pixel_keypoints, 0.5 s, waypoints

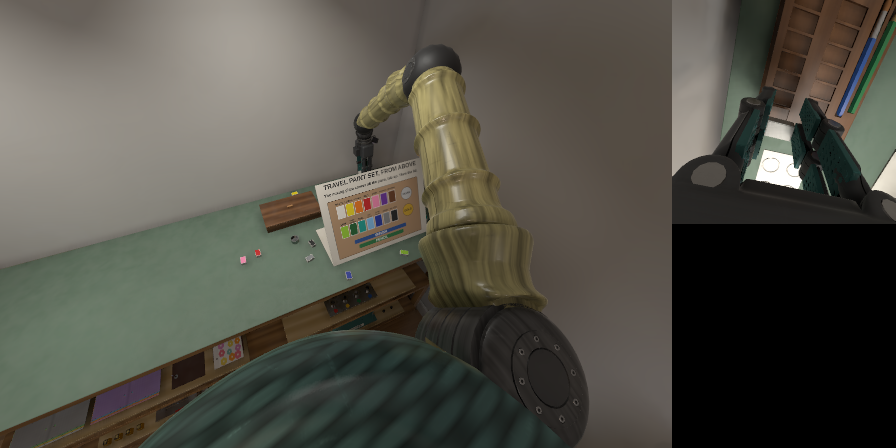R 139 -269 1123, 10 65 75, 39 67 -63, 29. Base. Head -33 48. Camera 727, 0 -67 -74

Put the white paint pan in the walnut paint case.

R527390518526419513528425522 B500500500
